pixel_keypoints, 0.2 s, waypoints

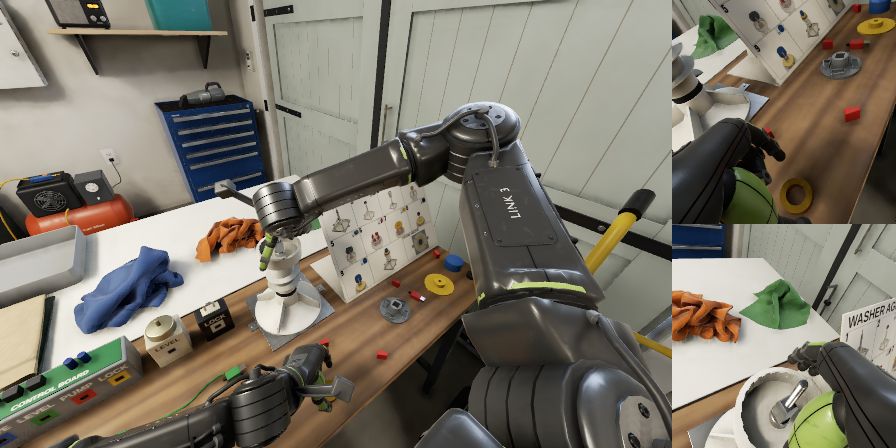R -133 51 588, -32 71 62, 27 -56 78, 96, tips 15 -20 118, 21 113 120, 3 114 121, -12 115 117, -28 111 97. L -17 316 513, 33 77 55, 0 58 -81, 42, tips 15 -8 124, 15 -86 126, 6 -43 74, -10 -40 66, -21 -39 60. Base. Head -37 35. Camera 1401, 0 -81 -58

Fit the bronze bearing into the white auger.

R453465483430552484453504486t501499500i500501500m500500500r500500500l500500499 L467694514490761518491717506t500495500i500503500m500500500r500500500l500500500 B500500500
